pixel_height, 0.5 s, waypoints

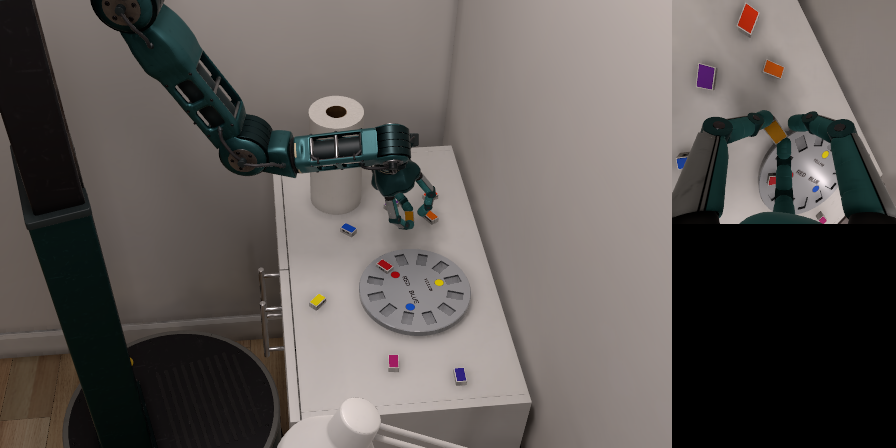R 160 1184 1280, 39 92 1, 46 -18 -87, 25, tips 0 -24 152, 13 7 149, -21 12 152. Base. Camera 1255, 0 69 73, 100 0 0

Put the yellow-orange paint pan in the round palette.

R434237069502555501485t500506497i500500500m508496497 B500500500
